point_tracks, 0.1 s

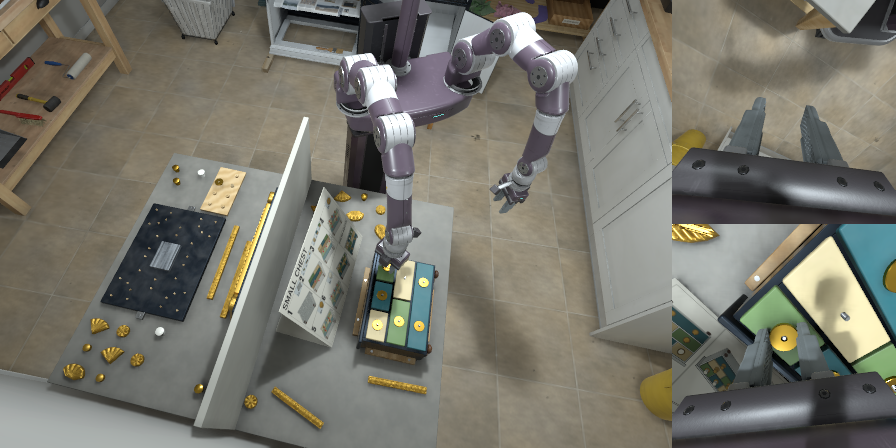R 169 134 1226, -2 49 87, 74 60 -32, 30. L 582 -70 1324, -3 49 87, -18 -86 48, 41. Base. Camera 1255, 3 -49 -87
0: (392.4, 248.3, 1.122)
1: (380.8, 259.4, 1.234)
2: (392.8, 269.1, 1.218)
10: (515.6, 183.3, 1.219)
11: (496.9, 195.9, 1.339)
12: (503.7, 210.4, 1.309)
base: (0.000, 0.000, 0.000)

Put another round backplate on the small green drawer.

0: (392.1, 249.2, 1.127)
1: (381.0, 260.5, 1.239)
2: (392.1, 269.5, 1.224)
10: (515.6, 183.3, 1.219)
11: (496.9, 196.0, 1.339)
12: (503.7, 210.5, 1.309)
